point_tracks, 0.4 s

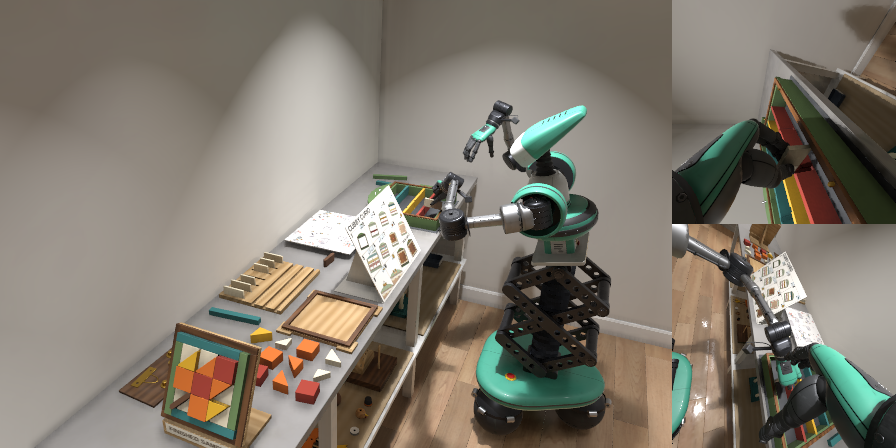R 621 -286 2395, 1 90 43, -89 21 -40, 96, tips 15 -12 123, 21 106 124, 4 106 125, -13 107 122, -28 104 102. L 441 -98 2526, -55 59 59, -44 40 -80, 3, tips 15 -38 125, 24 -56 125, 6 -56 126, -10 -42 58, -21 -41 53. Base. Camera 1089, 0 -90 -43
0: (483.0, 128.9, 2.343)
1: (490.7, 154.1, 2.419)
2: (469.4, 158.4, 2.372)
3: (0.015, -0.012, 0.123)
4: (0.021, 0.106, 0.124)
5: (0.004, 0.106, 0.125)
6: (-0.013, 0.107, 0.122)
7: (-0.028, 0.104, 0.102)
10: (450.7, 184.5, 2.454)
11: (432.1, 202.2, 2.516)
12: (433.6, 200.3, 2.535)
13: (0.015, -0.038, 0.125)
14: (0.024, -0.056, 0.125)
15: (0.006, -0.056, 0.126)
16: (-0.010, -0.042, 0.058)
17: (-0.021, -0.041, 0.053)
base: (0.000, 0.000, 0.000)

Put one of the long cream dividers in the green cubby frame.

10: (450.3, 184.5, 2.457)
11: (432.3, 202.6, 2.519)
12: (433.6, 201.0, 2.535)
13: (0.016, -0.046, 0.123)
14: (0.023, -0.052, 0.125)
15: (0.006, -0.052, 0.124)
16: (-0.010, -0.042, 0.057)
17: (-0.021, -0.041, 0.052)
